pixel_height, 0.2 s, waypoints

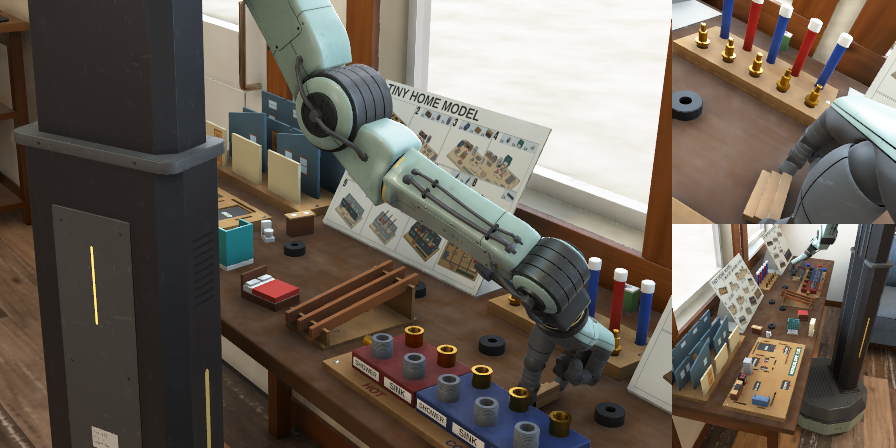R 294 714 1273, -19 97 18, 76 3 65, 28, tips 19 23 148, 20 88 150, 8 52 87, -13 48 77. Base. Camera 721, 1 36 93, 100 -2 0

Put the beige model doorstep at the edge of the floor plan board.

R546383011500499500485t501511498i501491498m500500496r500500497 B500500500
